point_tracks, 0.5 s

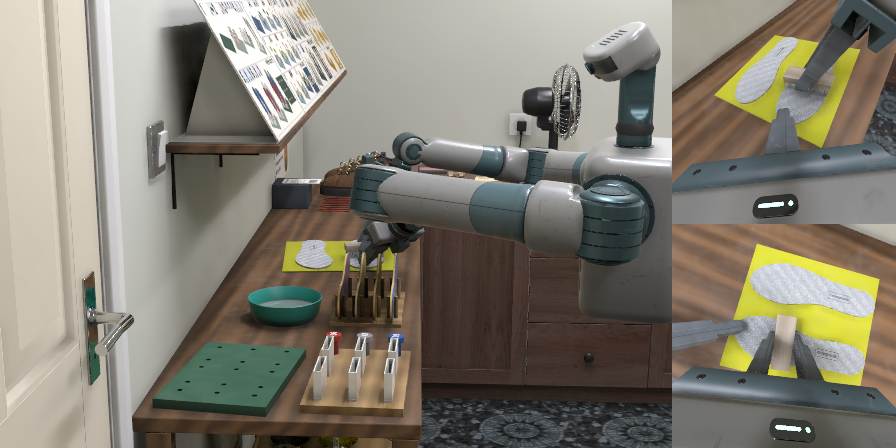R 66 51 2473, -42 89 14, -13 -22 97, 33. L 67 84 2384, -45 47 76, 82 -13 56, 0. Base. Camera 1446, -1 -98 -22
0: (383.7, 199.7, 2.456)
1: (364.2, 246.8, 2.447)
2: (360.7, 241.6, 2.499)
10: (388.6, 235.3, 2.293)
11: (367.0, 258.5, 2.389)
12: (360.1, 259.8, 2.378)
base: (0.000, 0.000, 0.000)

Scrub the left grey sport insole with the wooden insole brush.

0: (384.3, 204.8, 2.417)
1: (363.8, 251.1, 2.425)
2: (362.5, 249.1, 2.444)
10: (388.0, 239.4, 2.296)
11: (366.9, 263.5, 2.392)
12: (360.0, 264.8, 2.381)
